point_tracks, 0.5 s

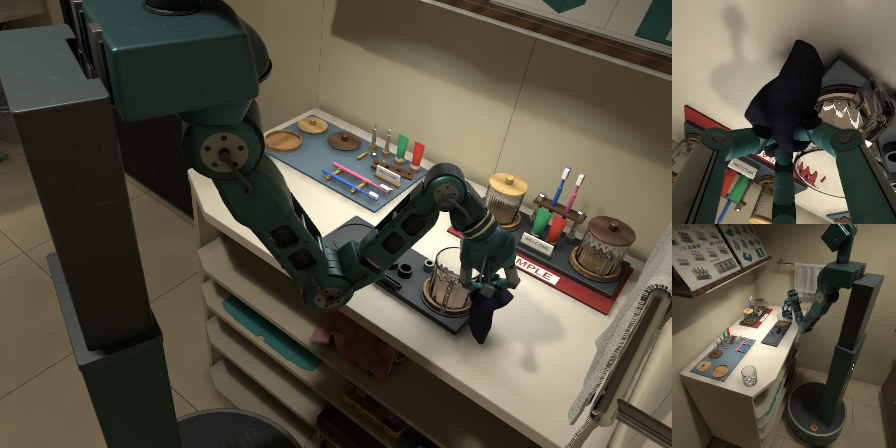R 283 109 1030, 23 62 75, -76 -37 54, 7, tips 0 -11 150, 12 7 152, -9 5 152. Base. Camera 821, 8 -77 -63
0: (486.0, 243.8, 0.939)
1: (494.6, 285.1, 1.022)
2: (481.5, 279.0, 1.037)
3: (0.000, -0.011, 0.150)
4: (0.012, 0.007, 0.152)
5: (-0.009, 0.005, 0.152)
base: (0.000, 0.000, 0.000)

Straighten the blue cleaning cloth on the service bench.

0: (503.9, 247.2, 0.932)
1: (517.7, 292.0, 1.007)
2: (488.6, 284.3, 1.031)
3: (0.000, 0.014, 0.133)
4: (-0.025, -0.014, 0.120)
5: (0.028, -0.016, 0.117)
